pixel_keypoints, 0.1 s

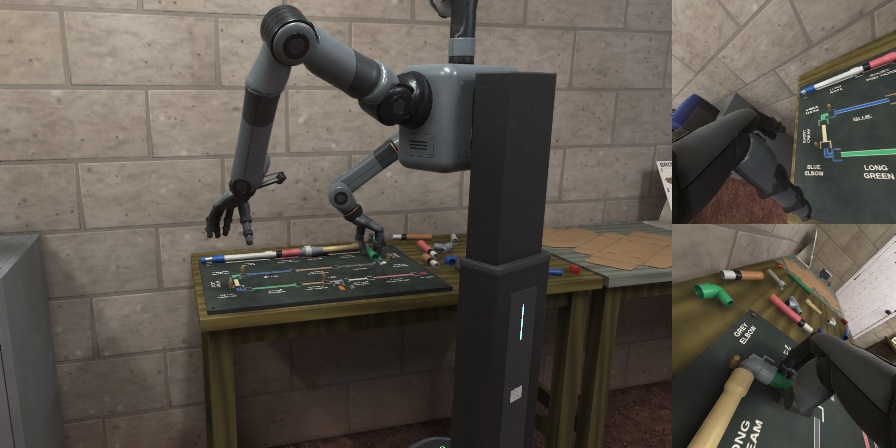R 112 89 1872, 0 97 23, 98 -5 19, 12, tips 13 31 122, 25 59 124, 6 60 125, -14 43 56. L -260 30 1459, -1 97 22, 72 16 -68, 96, tips 17 13 122, 29 -106 123, 6 -107 125, -18 -107 121. Base. Camera 543, 0 -97 -23

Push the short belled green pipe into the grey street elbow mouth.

R533486498530539499535539497t505529488i499484493m500483492r500500500 L397447499412522499386510499
